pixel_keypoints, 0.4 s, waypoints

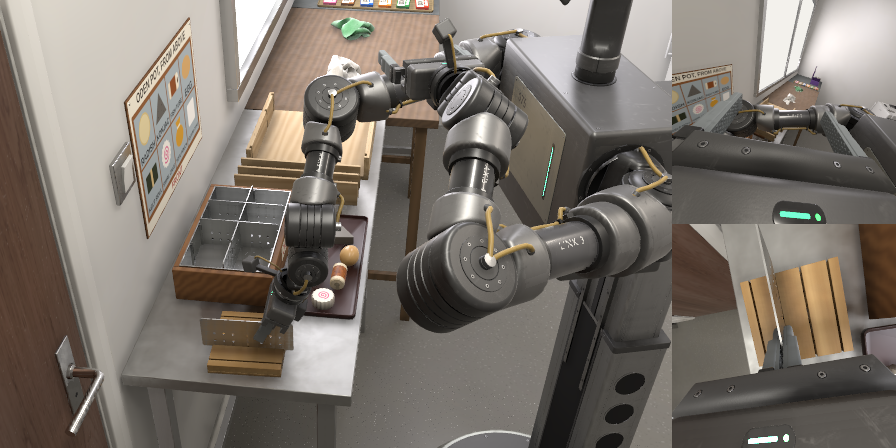R -143 210 1434, -45 70 55, 7 -58 81, 2. L 132 -264 1177, -25 -51 82, 97 -12 22, 110. Base. Camera 1068, 1 -81 -58

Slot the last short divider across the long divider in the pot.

R447541481421611484422602481 L611289500 B500500500
